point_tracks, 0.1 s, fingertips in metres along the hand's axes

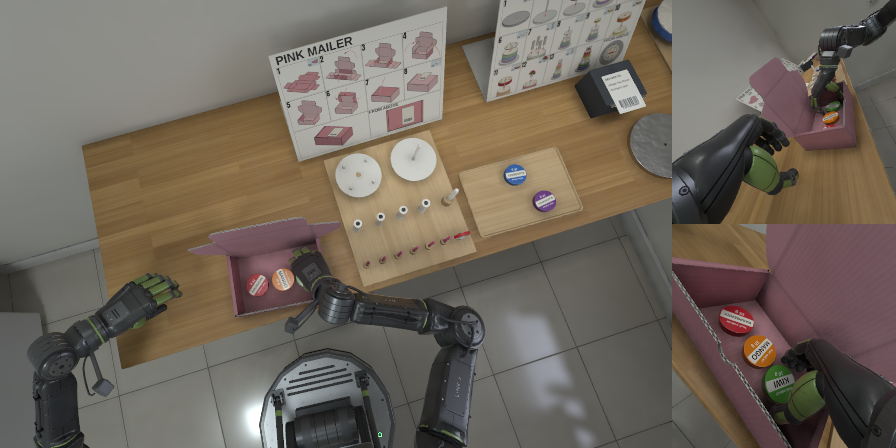R -74 131 1030, -1 22 98, -58 -80 17, 69, tips 14 5 124, 21 89 125, 3 89 125, -12 89 122, -27 90 109. L -366 167 884, 31 -4 95, -68 69 25, 36, tips 15 -22 124, 21 -73 125, 4 -74 125, -12 -73 122, -28 -75 109. Base. Camera 1050, 0 -22 -97
0: (302.7, 269.5, 0.913)
1: (315.8, 288.9, 1.022)
2: (296.1, 260.2, 1.038)
3 thumb: (0.014, 0.005, 0.124)
4 index: (0.021, 0.089, 0.125)
5 middle: (0.003, 0.089, 0.125)
6 ring: (-0.012, 0.089, 0.122)
7 little: (-0.027, 0.090, 0.109)
10: (123.0, 313.4, 0.770)
11: (159.9, 308.0, 0.891)
12: (174.7, 291.3, 0.877)
13 thumb: (0.015, -0.022, 0.124)
14 index: (0.021, -0.073, 0.125)
15 middle: (0.004, -0.074, 0.125)
16 ring: (-0.012, -0.073, 0.122)
17 little: (-0.028, -0.075, 0.109)
base: (0.000, 0.000, 0.000)

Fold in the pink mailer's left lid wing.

0: (302.9, 271.4, 0.924)
1: (316.0, 290.6, 1.033)
2: (296.5, 262.4, 1.049)
3 thumb: (0.015, 0.005, 0.125)
5 middle: (0.004, 0.089, 0.126)
10: (123.3, 299.9, 0.790)
11: (166.1, 290.6, 0.906)
12: (174.6, 280.9, 0.894)
13 thumb: (0.016, -0.034, 0.122)
14 index: (0.021, -0.066, 0.125)
15 middle: (0.004, -0.068, 0.125)
16 ring: (-0.012, -0.068, 0.122)
17 little: (-0.028, -0.070, 0.109)
